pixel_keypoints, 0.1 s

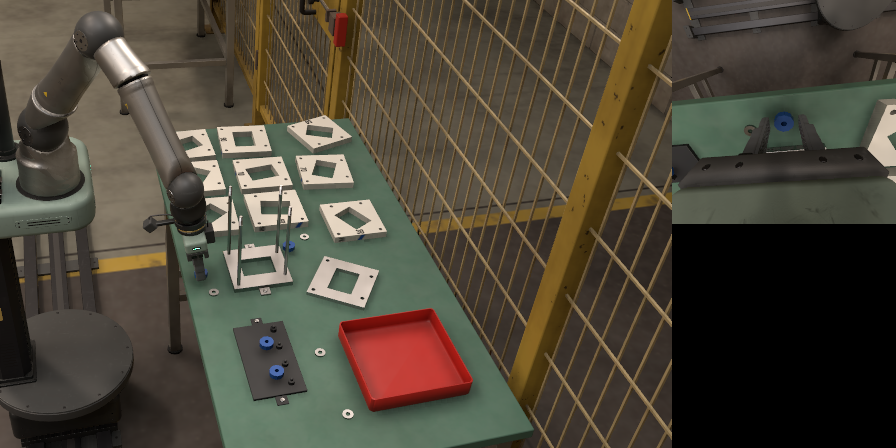R -310 100 1876, 2 77 64, -28 -61 74, 41. Base. Camera 1281, 10 -79 -61

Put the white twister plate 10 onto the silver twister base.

R357481490366553493362533487
